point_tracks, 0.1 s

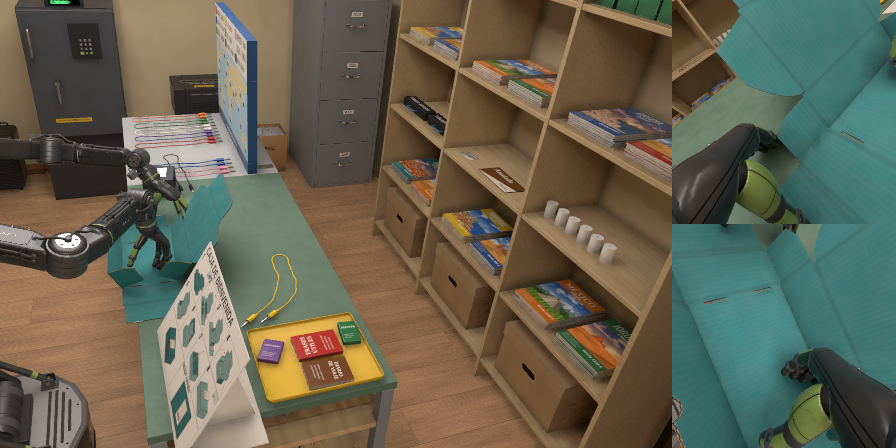R -574 118 1668, -37 92 14, 54 9 84, 77, tips 15 0 125, 21 90 126, 4 93 125, -12 95 122, -27 95 107. L -583 -19 1924, -10 94 33, -99 -10 0, 96, tips 15 12 123, 21 -105 125, 4 -106 125, -12 -107 121, -28 -103 103. Base. Camera 1899, 7 -85 -52
0: (156.8, 225.6, 1.651)
1: (130.0, 261.7, 1.627)
2: (156.6, 262.8, 1.708)
3: (0.015, 0.000, 0.125)
4: (0.021, 0.090, 0.126)
5: (0.004, 0.093, 0.125)
6: (-0.012, 0.095, 0.122)
7: (-0.027, 0.095, 0.107)
10: (166.5, 184.1, 1.884)
11: (149.9, 215.7, 1.924)
12: (183.2, 219.1, 1.924)
13: (0.015, 0.012, 0.123)
14: (0.021, -0.105, 0.125)
15: (0.004, -0.106, 0.125)
16: (-0.012, -0.107, 0.121)
17: (-0.028, -0.103, 0.103)
base: (0.000, 0.000, 0.000)

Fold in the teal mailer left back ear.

0: (157.5, 229.1, 1.658)
1: (127.5, 264.5, 1.623)
2: (158.8, 266.6, 1.720)
4: (0.022, 0.115, 0.119)
5: (0.004, 0.104, 0.125)
7: (-0.027, 0.096, 0.106)
10: (159.4, 182.5, 1.856)
11: (143.4, 214.3, 1.900)
12: (177.2, 217.6, 1.899)
13: (0.015, 0.011, 0.123)
14: (0.021, -0.106, 0.124)
16: (-0.012, -0.108, 0.121)
17: (-0.028, -0.104, 0.102)
